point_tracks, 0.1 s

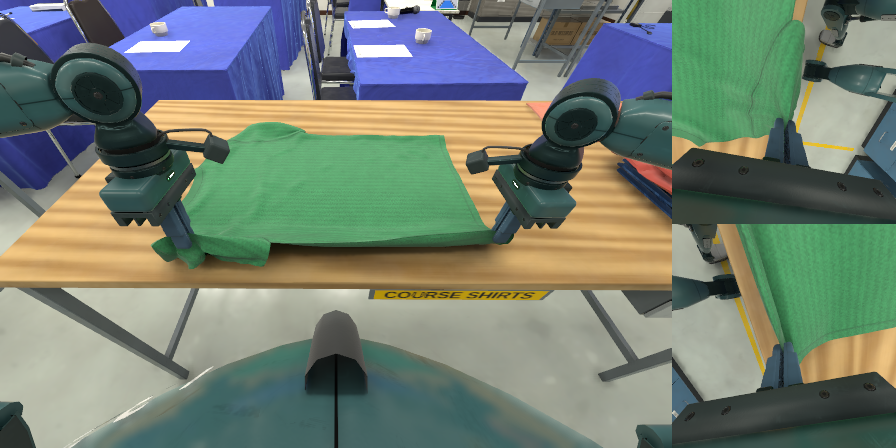R 280 16 460, 1 68 73, -1 -73 68, 2. L -225 20 400, 0 74 67, 0 67 -74, 4. Base. Head 0 48. Camera 1224, 0 -67 -74
0: (537.1, 175.5, 0.372)
1: (501.9, 237.6, 0.452)
2: (496.3, 227.6, 0.467)
10: (144.6, 164.9, 0.319)
11: (179.6, 242.3, 0.391)
12: (186.3, 231.0, 0.409)
base: (0.000, 0.000, 0.000)
head: (0.000, 0.839)

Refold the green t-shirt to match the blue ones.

0: (535.1, 166.9, 0.375)
1: (501.6, 231.4, 0.453)
2: (496.2, 222.5, 0.468)
10: (146.9, 149.0, 0.323)
11: (180.4, 229.4, 0.393)
12: (186.7, 219.7, 0.410)
